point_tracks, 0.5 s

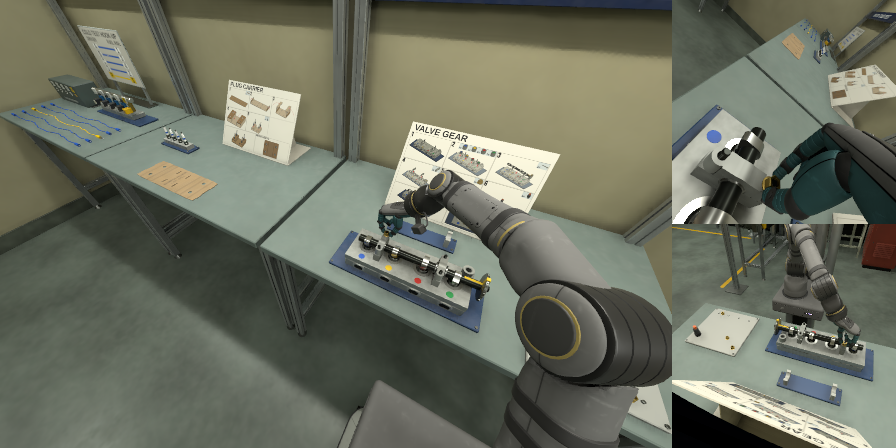R 142 20 673, 0 71 71, -75 -47 47, 4, tips 13 27 104, 13 51 106, 6 36 62. Base. Camera 596, 0 -70 -71
0: (393.9, 196.1, 0.588)
1: (390.0, 232.4, 0.667)
2: (382.7, 228.3, 0.678)
3: (0.013, 0.027, 0.104)
4: (0.013, 0.051, 0.106)
5: (0.006, 0.036, 0.062)
base: (0.000, 0.000, 0.000)

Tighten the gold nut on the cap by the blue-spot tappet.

0: (393.6, 196.4, 0.588)
1: (387.3, 233.4, 0.666)
2: (385.4, 228.1, 0.680)
3: (0.016, 0.056, 0.091)
4: (0.018, 0.022, 0.090)
5: (0.006, 0.036, 0.059)
